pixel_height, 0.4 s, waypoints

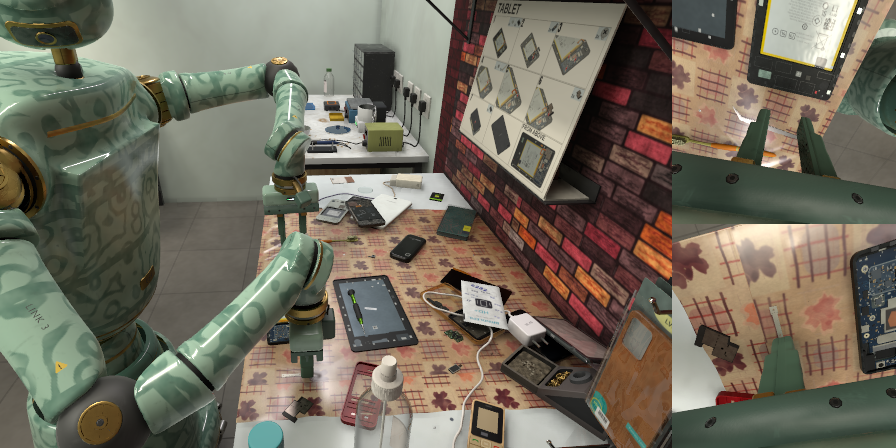R -41 541 486, 1 100 -1, -10 1 100, 0. L -88 465 775, 1 100 0, -99 1 -16, 30. Base. Camera 553, 1 48 88, 100 -1 0

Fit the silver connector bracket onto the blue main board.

R261372011500500501500 L292238088 B500500500
